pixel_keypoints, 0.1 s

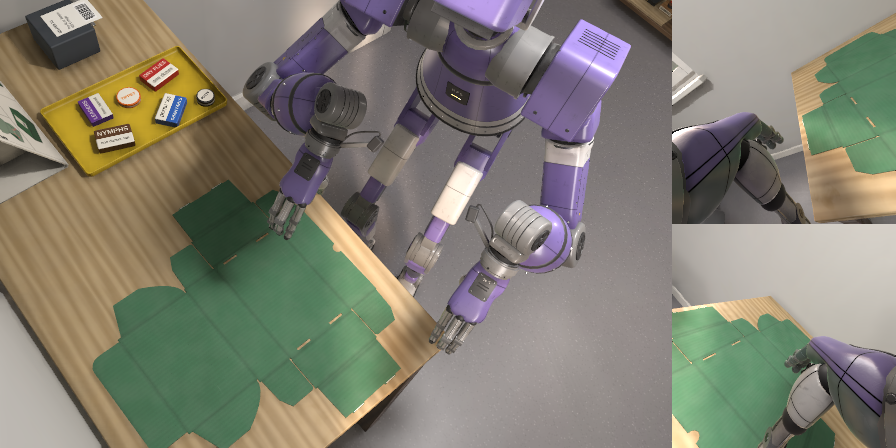R -61 -25 1203, -13 48 87, -54 70 -47, 96, tips 15 -12 123, 21 106 124, 4 106 125, -13 107 122. L 210 165 1160, -13 48 87, 54 -70 47, 96, tips 15 12 123, 21 -106 124, 4 -106 125, -13 -107 122. Base. Camera 1201, 13 -49 -87

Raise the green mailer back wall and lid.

R459428507474449506437510508t500504501i500496501m500496500r500496500 L622606499618608499587680501t500496501i500504501m500504500r500505500 B500500500
